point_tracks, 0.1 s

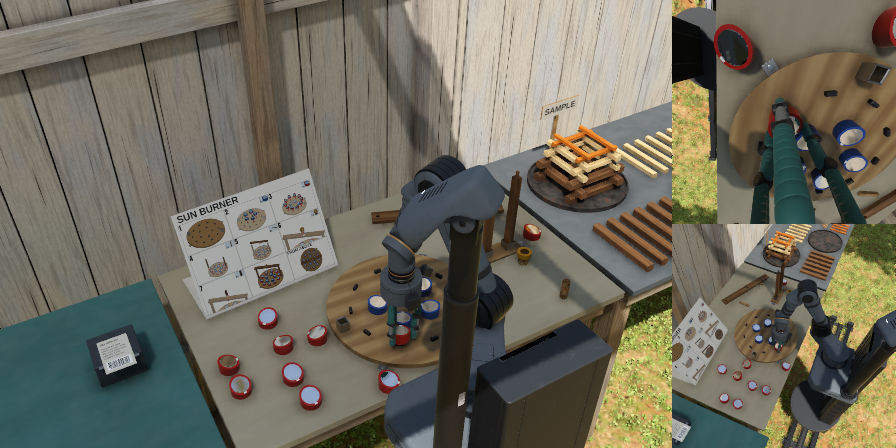R 164 277 1825, 4 79 62, -99 -4 12, 52. Base. Camera 1409, -4 -79 -62
0: (399.7, 297.5, 1.751)
1: (413.1, 332.2, 1.821)
2: (384.8, 330.5, 1.829)
base: (0.000, 0.000, 0.000)

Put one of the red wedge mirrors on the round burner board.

0: (399.6, 300.5, 1.755)
1: (411.8, 335.1, 1.824)
2: (385.9, 333.2, 1.833)
